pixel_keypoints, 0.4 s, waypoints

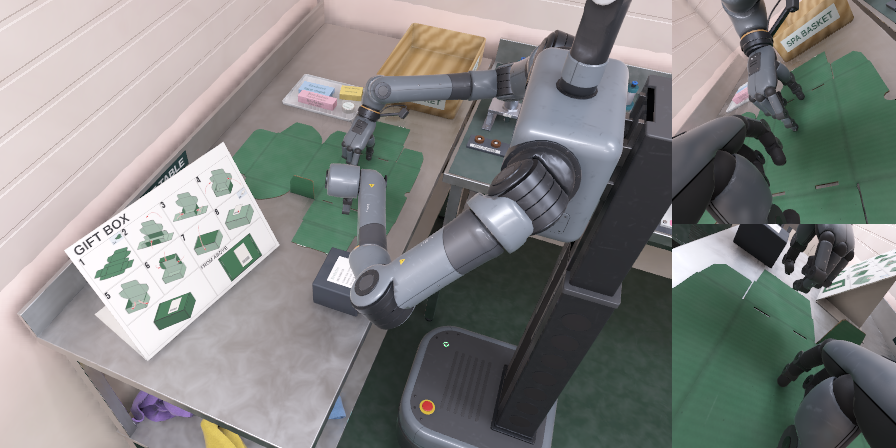R 67 -171 1622, 0 68 73, -60 58 -55, 50, tips 17 0 124, 27 89 125, 6 44 74, -13 41 66. L 26 -65 1461, -1 59 80, 3 80 -59, 28, tips 17 -16 108, 27 -77 109, 6 -44 75, -13 -40 67. Base. Camera 1099, 0 -67 -74

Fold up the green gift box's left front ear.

R525366507531405508515426505t500500500i501504500m500500500r500500500 L528459497526516495526491499t500500500i501500500m500500500r500500500 B500500500
